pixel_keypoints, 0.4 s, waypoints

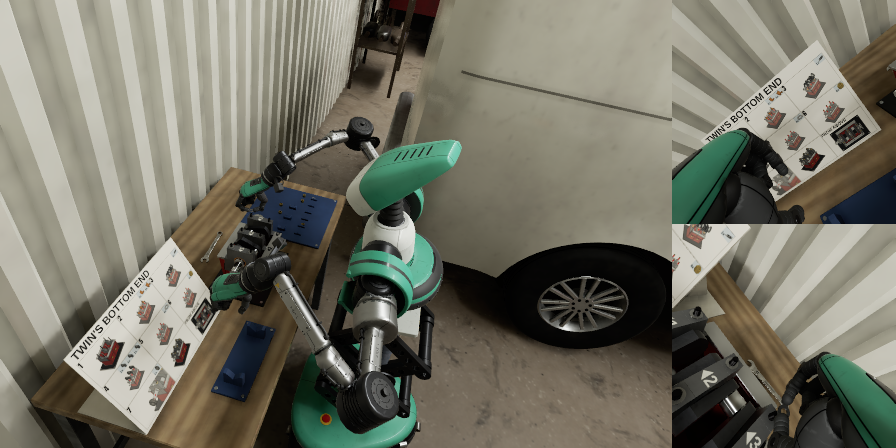R -295 -42 1425, -14 76 64, -98 -3 -18, 4, tips 18 33 107, 19 59 108, 6 45 63, -10 42 56, -22 42 51. L -258 203 1009, -14 77 63, 96 26 -10, 22, tips 15 -21 124, 15 -73 125, 6 -43 74, -10 -40 66, -21 -39 60. Base. Camera 1112, 14 -76 -63

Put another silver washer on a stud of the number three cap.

R415441504416484502413483504t500504498i501495498m500500500r500500500l501499501 L394571500t500500500i500500500m500500499r500500500l500500500 B500500500
